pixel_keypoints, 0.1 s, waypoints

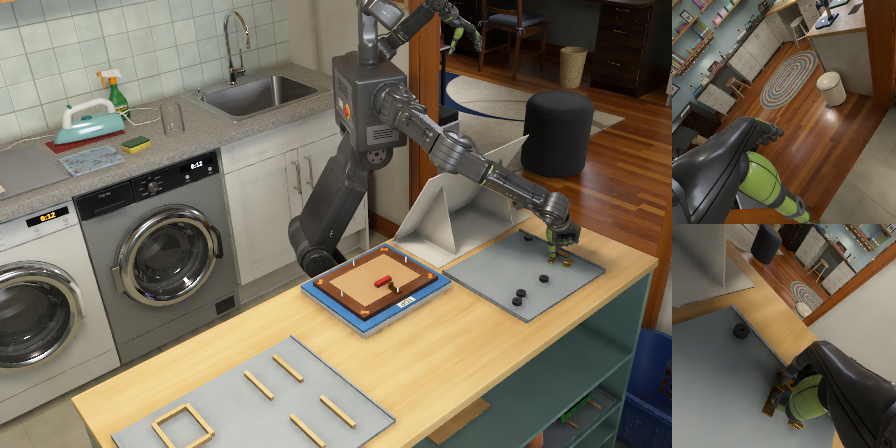R 612 77 1849, 6 86 50, 60 -43 68, 3, tips 15 34 124, 16 60 125, 7 44 74, -10 40 66, -22 39 59. L 491 -660 2520, 6 86 50, -96 18 -20, 96, tips 15 12 123, 21 -106 124, 4 -106 125, -13 -107 122, -28 -104 102. Base. Camera 1061, -6 -86 -50

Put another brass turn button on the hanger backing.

R721484500716542502718538498t500505500i500496500m500500501r500501500l501499500 L628193500613243500641238500 B500500500
